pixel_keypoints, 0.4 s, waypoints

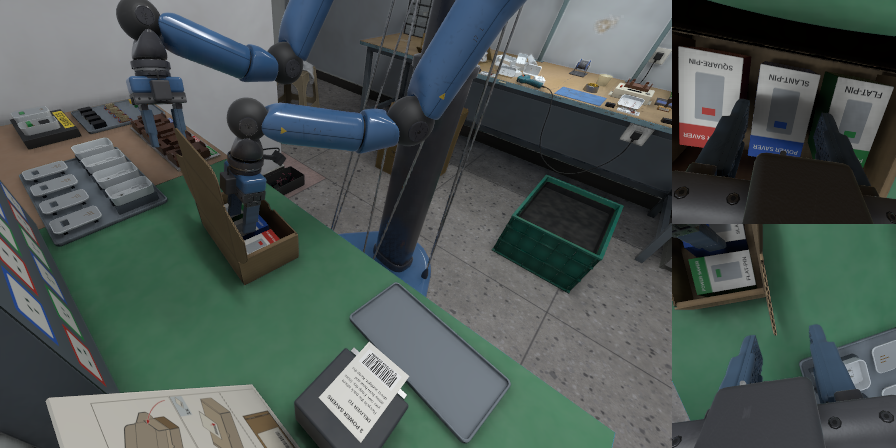R -362 -182 666, 6 94 34, -76 26 -59, 45. L -210 -13 687, -23 80 56, -62 -56 55, 61. Base. Camera 542, 6 -74 -67

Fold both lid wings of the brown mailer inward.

R319283500 L418387387408454403414481399 B500500500
